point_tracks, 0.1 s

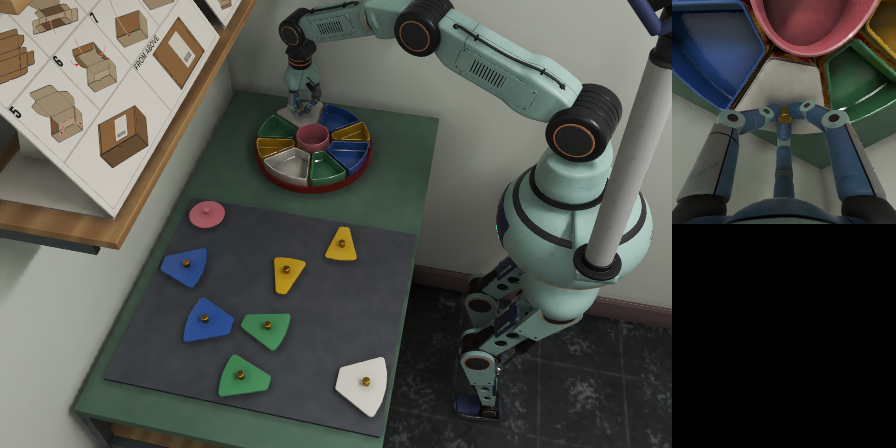R -92 -312 1715, -1 62 79, -100 -4 2, 9, tips 0 -11 146, 11 6 146, -12 7 146. Base. Camera 1177, 0 -64 -77
0: (299.5, 71.4, 1.621)
1: (306.4, 107.4, 1.715)
2: (295.5, 107.0, 1.716)
3: (0.000, -0.011, 0.146)
4: (0.011, 0.006, 0.146)
5: (-0.012, 0.007, 0.146)
base: (0.000, 0.000, 0.000)

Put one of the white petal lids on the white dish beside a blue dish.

0: (299.5, 72.1, 1.622)
1: (306.0, 108.0, 1.717)
2: (295.9, 107.7, 1.717)
3: (0.000, -0.012, 0.146)
4: (0.012, 0.007, 0.146)
5: (-0.012, 0.008, 0.146)
